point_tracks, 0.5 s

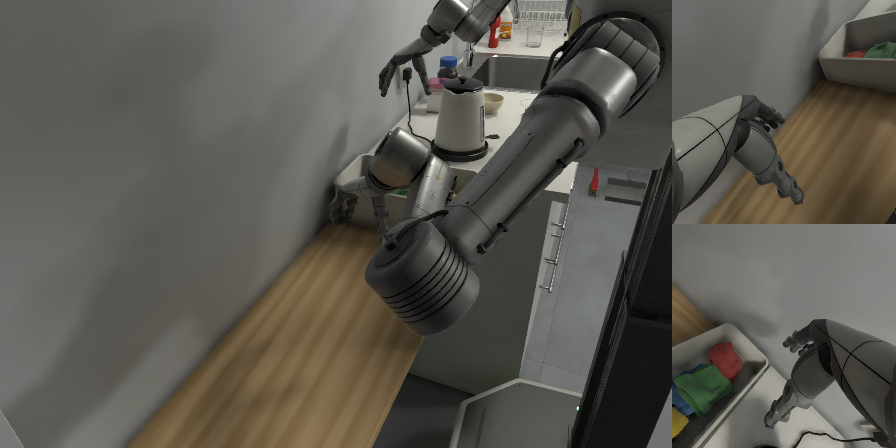R 196 -372 1458, 6 84 53, -97 -7 21, 104, tips 9 -10 133, 25 113 135, 7 113 135, -12 113 131. L 61 7 1077, 6 84 54, 68 37 -64, 104, tips 9 10 133, 25 -113 135, 7 -112 135, -11 -113 132. Camera 818, -6 -84 -54
0: (405.5, 46.6, 1.394)
1: (427.2, 90.7, 1.445)
2: (383.0, 90.1, 1.471)
3: (0.009, -0.010, 0.133)
4: (0.025, 0.113, 0.135)
5: (0.007, 0.113, 0.135)
6: (-0.012, 0.113, 0.131)
10: (362.6, 175.1, 1.012)
11: (386.5, 237.9, 1.037)
12: (343.9, 215.8, 1.116)
13: (0.009, 0.010, 0.133)
14: (0.025, -0.113, 0.135)
15: (0.007, -0.112, 0.135)
16: (-0.011, -0.113, 0.132)

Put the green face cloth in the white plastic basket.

done
